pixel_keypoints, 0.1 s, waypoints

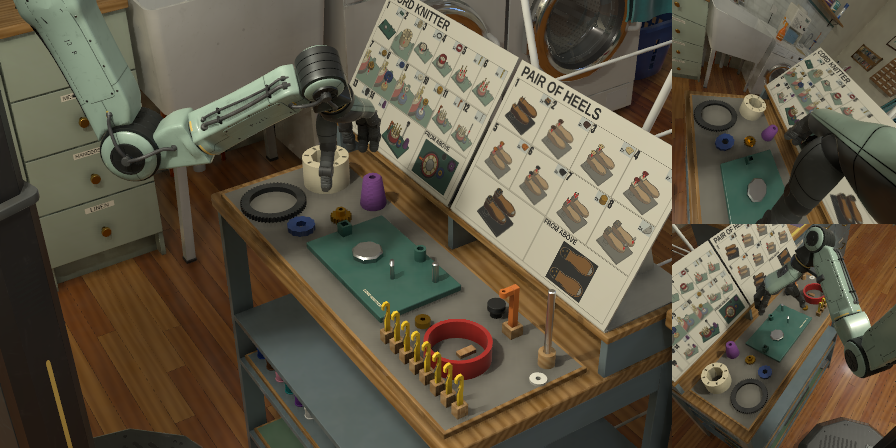R 11 -109 1885, 5 83 55, 34 -53 77, 115, tips 19 -21 143, 27 125 149, 5 126 150, -16 126 145. Base. Camera 1202, -5 -83 -56

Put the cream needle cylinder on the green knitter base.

R490307591492416590496365587t500510505i500497501m500497500r500498500 B500500500
